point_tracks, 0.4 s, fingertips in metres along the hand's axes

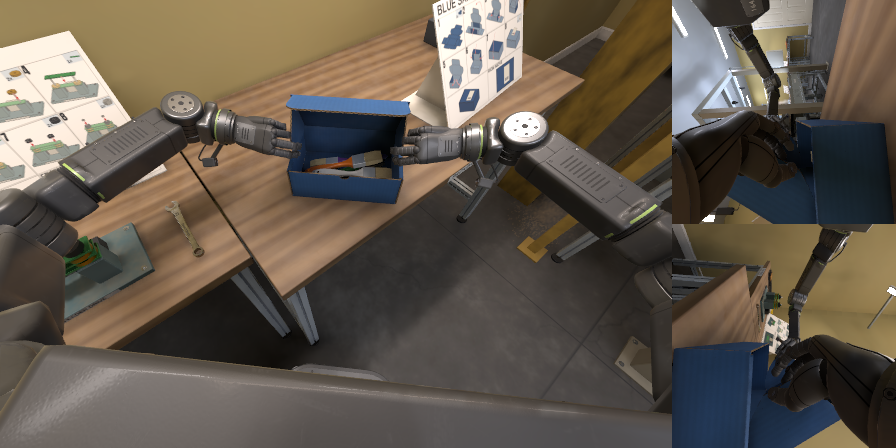R 128 -143 552, -59 -20 78, -81 24 -54, 10, tips 14 24 104, 23 47 103, 5 47 103, -8 36 47, -18 35 43. L -90 -159 569, 70 -8 71, -68 -39 63, 11, tips 11 -27 103, 21 -52 104, 5 -49 104, -8 -36 47, -18 -35 43. Base. Head 6 57. Camera 511, 0 -54 -84
0: (453.3, 152.3, 0.458)
1: (403.4, 151.5, 0.560)
2: (393.1, 153.1, 0.544)
3 thumb: (0.014, 0.024, 0.104)
4 index: (0.023, 0.047, 0.103)
5 middle: (0.005, 0.047, 0.103)
6 ring: (-0.008, 0.036, 0.047)
7 little: (-0.018, 0.035, 0.043)
10: (236.9, 138.7, 0.484)
11: (287.8, 145.1, 0.579)
12: (296.4, 148.3, 0.559)
13 thumb: (0.011, -0.027, 0.103)
14 index: (0.021, -0.052, 0.104)
15 middle: (0.005, -0.049, 0.104)
16 ring: (-0.008, -0.036, 0.047)
17 little: (-0.018, -0.035, 0.043)
base: (0.000, 0.000, 0.000)
head: (0.101, 1.001)

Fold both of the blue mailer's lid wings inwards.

0: (454.7, 152.7, 0.458)
1: (404.9, 152.0, 0.561)
2: (394.0, 153.7, 0.543)
4 index: (0.023, 0.049, 0.103)
5 middle: (0.005, 0.048, 0.103)
6 ring: (-0.008, 0.036, 0.048)
10: (236.5, 138.9, 0.485)
11: (287.3, 145.4, 0.579)
12: (295.9, 148.6, 0.560)
15 middle: (0.005, -0.050, 0.104)
16 ring: (-0.009, -0.035, 0.047)
17 little: (-0.018, -0.034, 0.043)
